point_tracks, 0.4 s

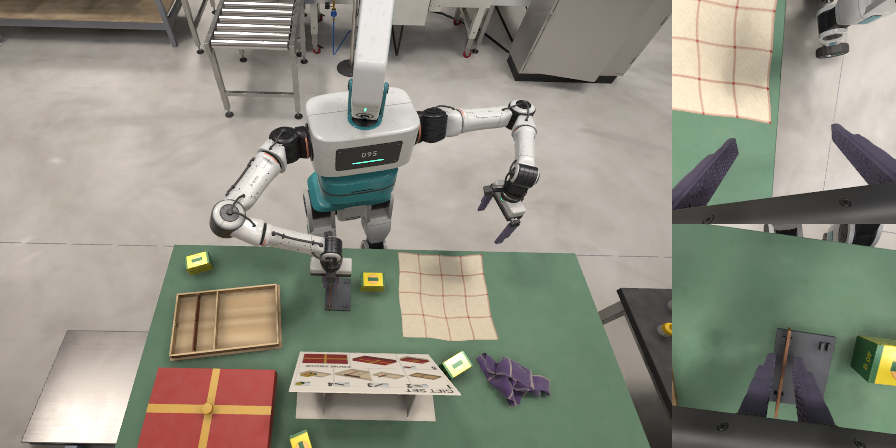R -19 211 1250, -2 53 84, 100 4 0, 24. L 541 -1 1249, -2 54 84, -21 -83 52, 128. Base. Camera 2017, 2 -53 -84
0: (330.0, 268.7, 1.148)
1: (323.2, 283.1, 1.250)
2: (335.9, 283.6, 1.250)
10: (503.5, 202.8, 1.148)
11: (480.4, 205.9, 1.288)
12: (498.8, 240.8, 1.211)
base: (0.000, 0.000, 0.000)

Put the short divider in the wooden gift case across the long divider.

0: (329.9, 270.6, 1.163)
1: (323.2, 284.7, 1.264)
2: (335.7, 285.2, 1.264)
10: (503.5, 202.8, 1.148)
11: (480.3, 205.9, 1.288)
12: (498.7, 240.8, 1.211)
